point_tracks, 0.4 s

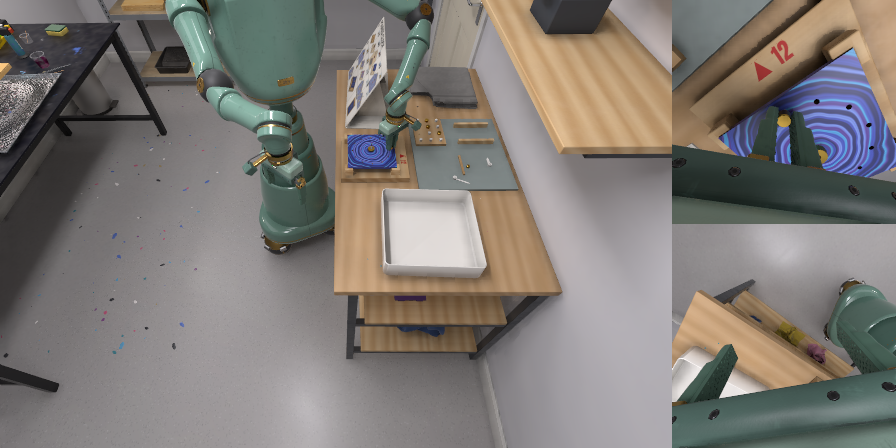R -137 -96 978, 1 58 81, -76 -52 38, 110. L 207 -296 1334, 1 57 82, -75 54 -37, 15. Base. Camera 1797, -2 -58 -82
0: (279.2, 156.2, 0.880)
1: (302.5, 199.8, 0.953)
2: (269.1, 177.2, 1.002)
10: (393.9, 118.5, 1.236)
11: (386.8, 146.6, 1.328)
12: (393.2, 142.4, 1.341)
base: (0.000, 0.000, 0.000)

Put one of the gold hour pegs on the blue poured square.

0: (279.3, 156.2, 0.880)
1: (302.5, 199.9, 0.953)
2: (269.1, 177.1, 1.002)
10: (393.4, 120.6, 1.244)
11: (387.0, 148.0, 1.337)
12: (392.1, 144.6, 1.347)
